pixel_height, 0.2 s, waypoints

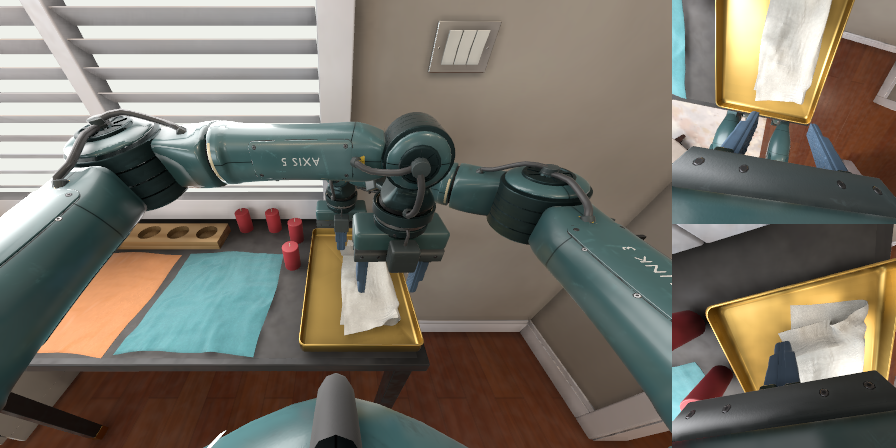R 13 395 420, 1 100 1, 100 -1 0, 0. L 79 288 219, 1 100 1, 100 -1 0, 68. Base. Head 0 38. Camera 432, 0 62 79, 100 0 0

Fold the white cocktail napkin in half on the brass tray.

R340247025500500500501 L386282144500500500500 B500500500 E499500
